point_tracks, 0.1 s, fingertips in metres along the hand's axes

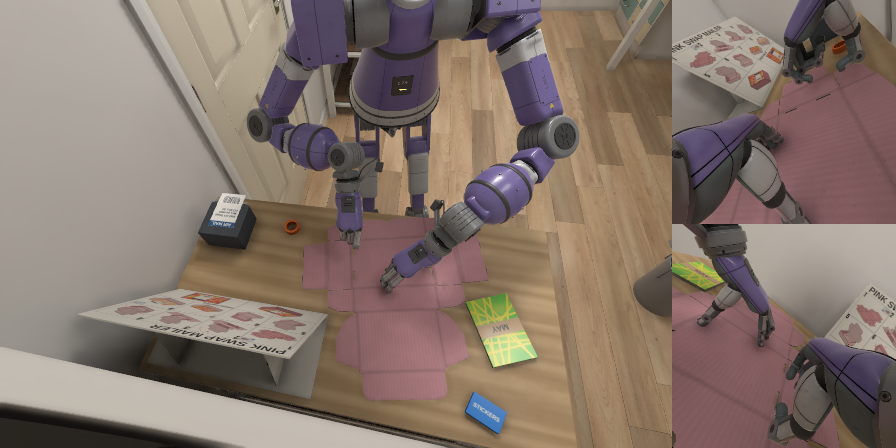R 54 36 894, 10 61 79, -5 79 -61, 23, tips 16 21 106, 17 73 108, 6 44 74, -10 40 66. L 179 128 863, 8 54 84, 93 -35 14, 96, tips 15 14 122, 21 -106 124, 5 -104 124, -13 -107 122. Base. Camera 828, -10 -53 -84
0: (352.5, 207.6, 0.800)
1: (355.2, 230.1, 0.907)
2: (355.0, 243.0, 0.881)
3 thumb: (0.016, 0.021, 0.106)
4 index: (0.017, 0.073, 0.108)
5 middle: (0.006, 0.044, 0.074)
6 ring: (-0.010, 0.040, 0.066)
10: (408.7, 250.4, 0.762)
11: (423.5, 264.0, 0.871)
12: (383.5, 280.5, 0.854)
13 thumb: (0.015, 0.014, 0.122)
14 index: (0.021, -0.106, 0.124)
15 middle: (0.005, -0.104, 0.124)
16 ring: (-0.013, -0.107, 0.122)
base: (0.000, 0.000, 0.000)

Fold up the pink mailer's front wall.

0: (358.9, 193.2, 0.832)
1: (360.8, 218.8, 0.936)
2: (362.5, 230.3, 0.907)
4 index: (0.016, 0.073, 0.108)
6 ring: (-0.010, 0.041, 0.066)
10: (407.6, 253.8, 0.775)
11: (424.0, 265.3, 0.883)
12: (384.5, 282.3, 0.871)
13 thumb: (0.015, 0.012, 0.123)
15 middle: (0.003, -0.108, 0.127)
